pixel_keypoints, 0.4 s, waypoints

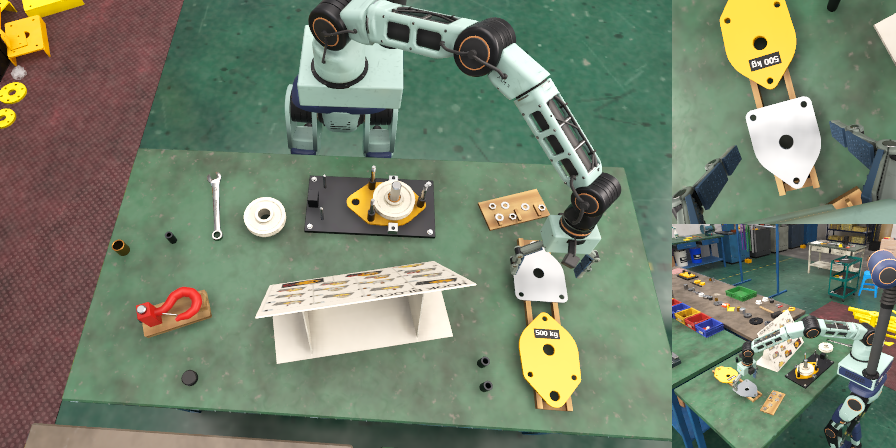R 499 116 1090, 1 61 79, -100 -5 6, 138. Base. Camera 1096, -2 -44 -90

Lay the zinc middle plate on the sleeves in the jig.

R718538537733582534669577533 B500500500
